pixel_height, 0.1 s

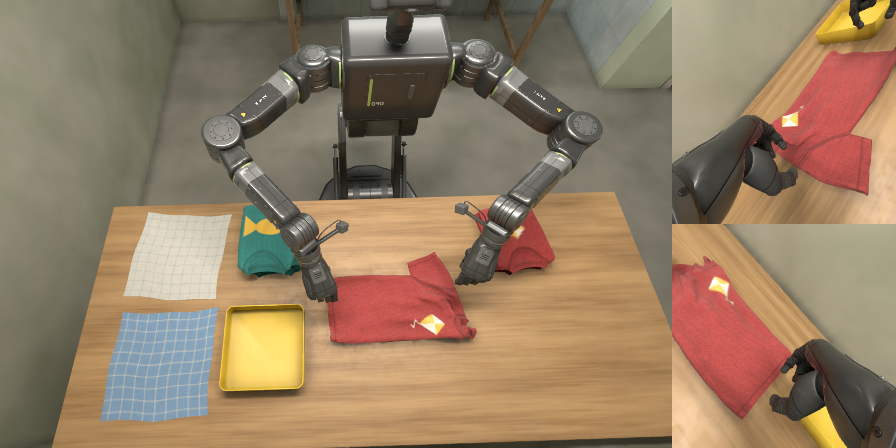R -29 972 255, 5 100 2, 38 0 -92, 22, tips 15 21 124, 15 73 125, 6 43 74, -10 40 67, -22 39 60. L 336 963 298, -5 100 1, 40 1 92, 19, tips 15 -24 124, 15 -72 125, 6 -44 73, -10 -40 65, -21 -39 59. Base. Camera 1074, -1 91 42, 100 1 0

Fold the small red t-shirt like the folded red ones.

R327281096499485503501t500500500i499500500m500500500r500500499l500500500 L451260102499515497502t500503501i500499501m500500502r500500501l501500501 B500500500
